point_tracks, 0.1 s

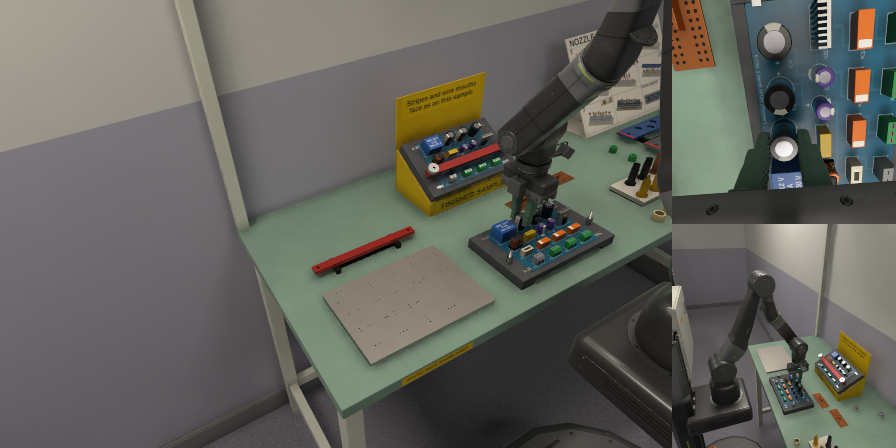R 420 -16 1022, 8 79 61, 47 51 -72, 23. Base. Camera 693, -8 -79 -61
0: (530.1, 170.3, 0.949)
1: (513.2, 211.1, 1.038)
2: (527.8, 220.7, 1.007)
base: (0.000, 0.000, 0.000)

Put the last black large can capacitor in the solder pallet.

0: (529.6, 171.2, 0.951)
1: (510.4, 210.2, 1.045)
2: (530.0, 223.2, 1.003)
